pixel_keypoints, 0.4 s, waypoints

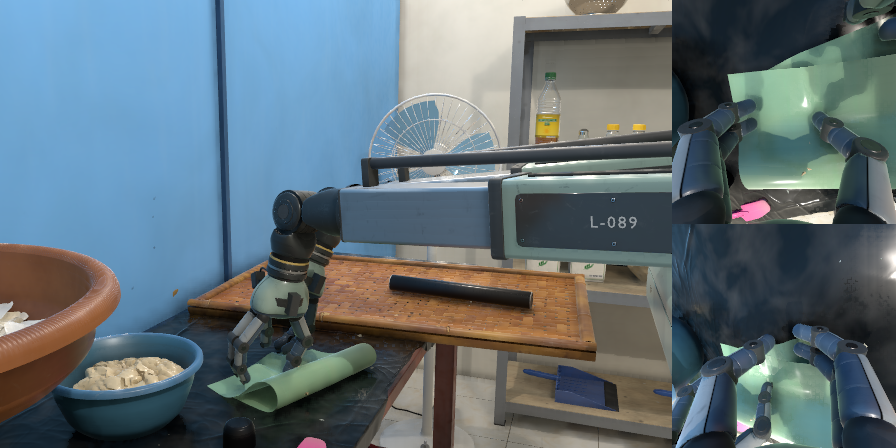R -101 196 1077, -40 91 -5, 67 33 66, 20, tips 0 -19 146, 12 18 146, -12 18 147. L -105 217 961, -22 96 17, 82 8 57, 61, tips 0 40 146, 12 -38 146, -12 -38 147. Camera 415, 0 -98 -18

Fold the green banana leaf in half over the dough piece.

R468582501428674497452684506t500500500i500500500m500529504 L446606502453715503410726485t500503500i500500500m500500500
